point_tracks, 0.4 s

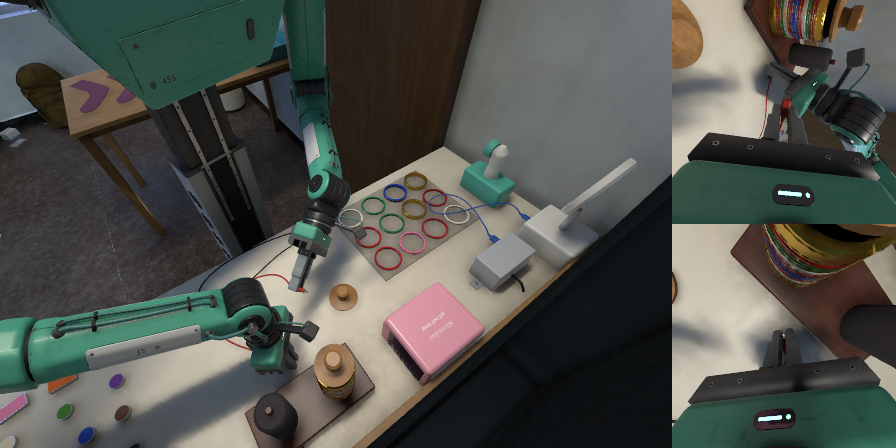R -92 280 632, 26 71 66, -6 69 -72, 7. L -81 125 630, -32 94 -14, -24 -22 -94, 11. Base. Camera 1479, -5 -63 -78
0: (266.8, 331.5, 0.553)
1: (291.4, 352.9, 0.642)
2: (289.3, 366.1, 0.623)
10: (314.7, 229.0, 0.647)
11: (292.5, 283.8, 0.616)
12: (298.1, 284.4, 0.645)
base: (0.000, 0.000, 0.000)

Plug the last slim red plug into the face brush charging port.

0: (259.9, 322.8, 0.508)
1: (286.9, 347.7, 0.596)
2: (284.7, 358.2, 0.582)
10: (317.1, 201.7, 0.570)
11: (294.0, 263.3, 0.560)
12: (300.1, 263.8, 0.578)
